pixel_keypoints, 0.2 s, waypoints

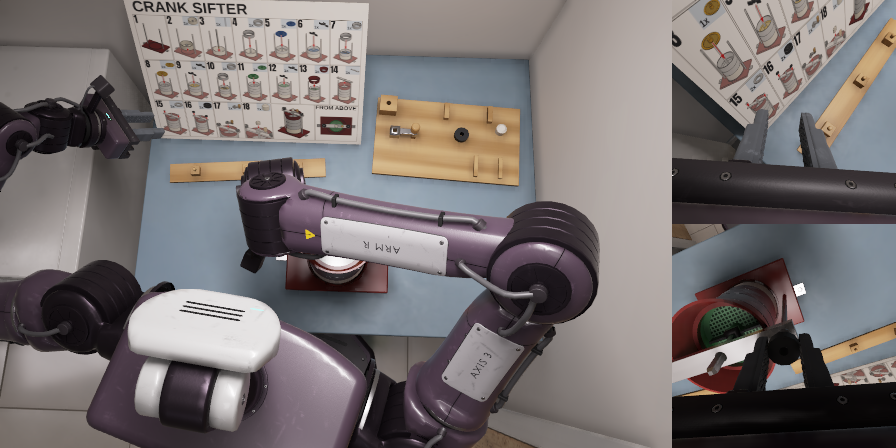R -74 6 899, 1 24 97, -95 -29 8, 28. L -345 -185 1061, 52 -16 84, 58 79 -20, 29. Base. Camera 1109, 0 -24 -97

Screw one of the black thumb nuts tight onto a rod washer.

R445473502459506503446501501 L260353500 B500500500
